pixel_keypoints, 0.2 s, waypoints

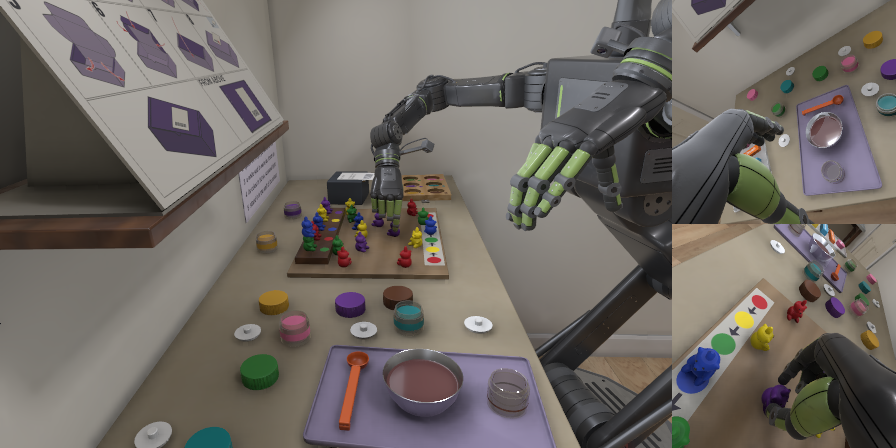R 145 -1 1102, 7 93 36, -10 37 -92, 12, tips 15 28 124, 16 68 125, 6 43 74, -10 40 66, -22 39 59. L 259 -19 506, 6 93 37, 99 -12 12, 96, tips 15 12 123, 21 -106 124, 4 -106 125, -13 -107 122, -28 -104 102. Base. Camera 458, -6 -93 -37

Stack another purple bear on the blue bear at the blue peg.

R557428500557495497558501503t500504500i500496500m500500500r500500500l501500500 L741310500 B500500500
